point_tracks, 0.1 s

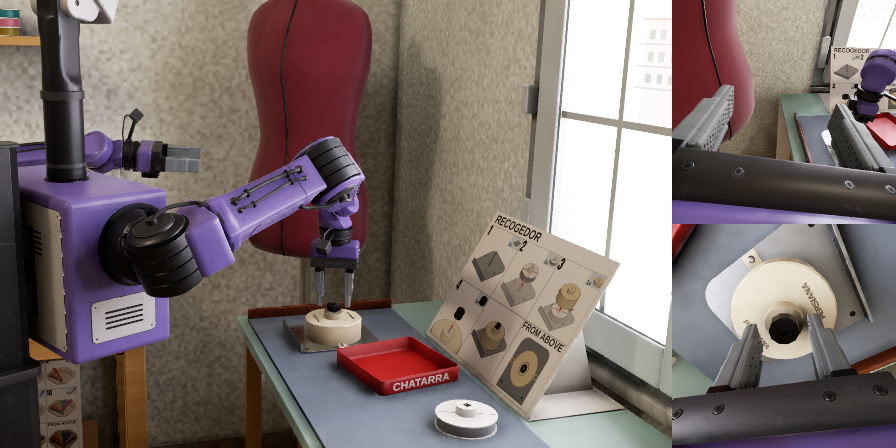R -4 155 1678, -3 98 22, -100 -4 8, 46. L -313 -144 1814, 98 5 18, 15 34 -93, 94. Base. Camera 1313, 2 -97 -22
0: (334.5, 241.7, 1.652)
1: (349.0, 299.2, 1.675)
2: (316.9, 297.5, 1.681)
10: (138.6, 154.6, 1.793)
11: (193.7, 165.3, 1.761)
12: (194.3, 151.8, 1.867)
base: (0.000, 0.000, 0.000)

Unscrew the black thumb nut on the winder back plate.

0: (334.3, 246.6, 1.654)
1: (348.8, 303.9, 1.678)
2: (316.9, 302.2, 1.683)
